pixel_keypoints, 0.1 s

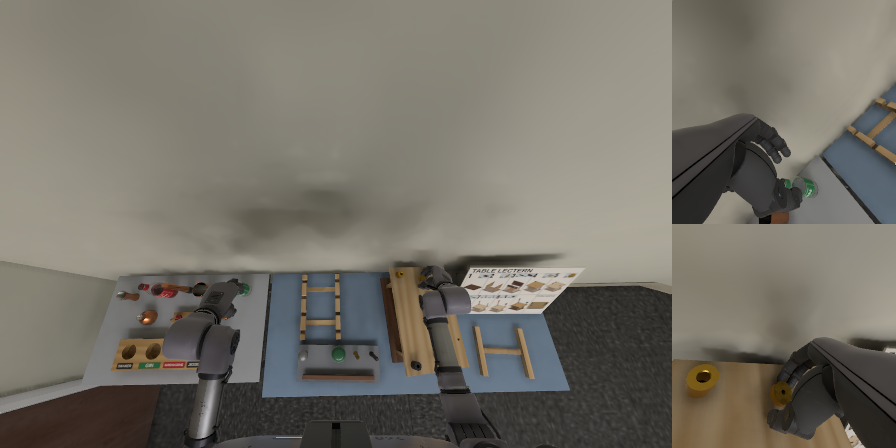R 337 217 869, -25 40 88, 52 -71 48, 37, tips 14 21 124, 23 73 125, 5 73 125, -12 42 58, -28 39 53. L -306 235 686, -12 45 88, -7 88 -46, 42, tips 15 -19 124, 23 -75 126, 5 -75 125, -11 -40 66, -27 -37 59. Base. Head 0 67. Camera 1074, 0 -39 -92

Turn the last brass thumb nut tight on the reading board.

R606572499586595497585569501t500499500i500501500m500501500r500499505l500499504 L387603500398626503403600497t500500500i500500500m500499501r500500500l500500500 B500500500 E501500
